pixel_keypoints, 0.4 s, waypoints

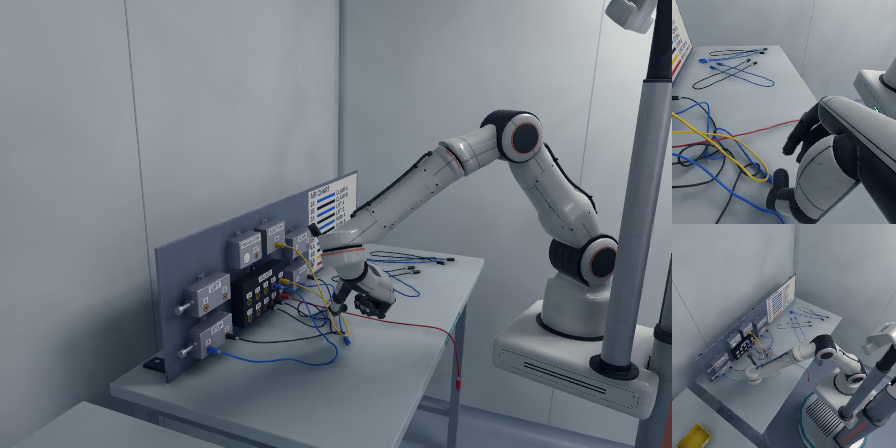R 34 208 1237, -30 74 60, 82 -12 56, 11, tips 25 43 155, 25 90 157, 9 61 105, -14 57 94, -31 56 85. Base. Camera 1471, 1 -97 -26

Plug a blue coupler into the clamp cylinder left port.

R535620498515669504523665500t500499500i500500500m500500500r500500500l500500500 B500500500
